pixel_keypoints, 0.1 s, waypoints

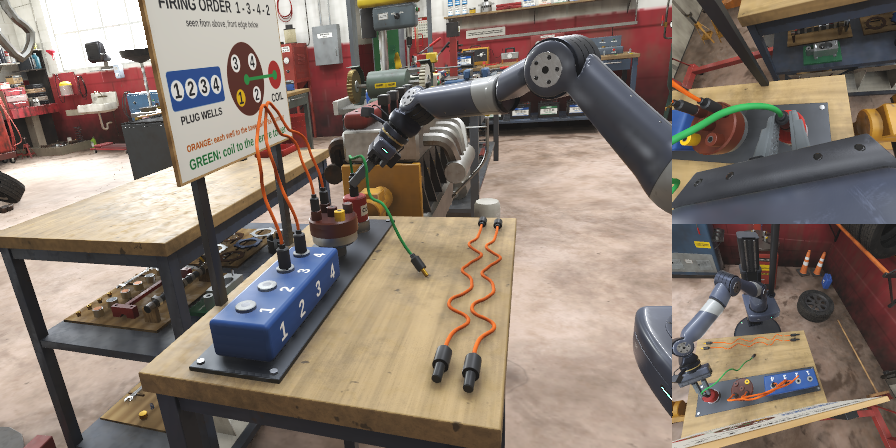R 46 -105 1188, -63 71 32, 10 -33 94, 17. Camera 1221, -10 -94 -32

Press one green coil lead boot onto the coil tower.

R551374500518434506519431493
